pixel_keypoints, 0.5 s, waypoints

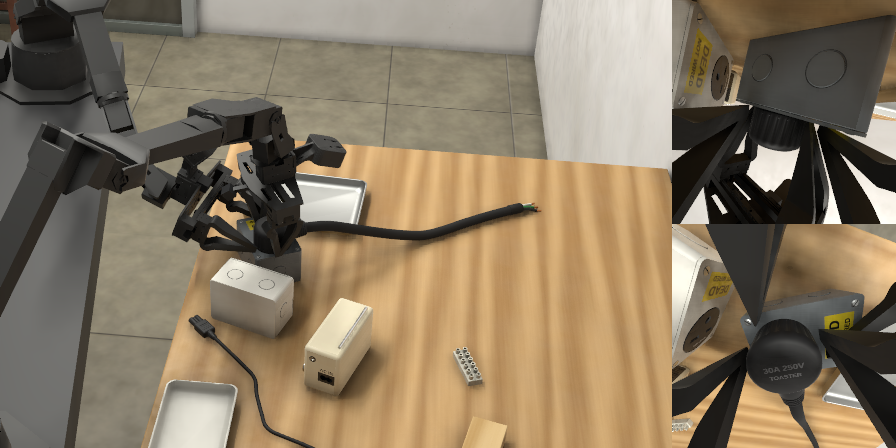R -92 17 1604, 3 79 62, -42 -55 72, 66. L -112 10 1612, 88 47 0, 29 -56 78, 66. Camera 1035, 4 -80 -59

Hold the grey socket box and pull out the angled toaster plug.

R430414500443536505427498495 L349451500
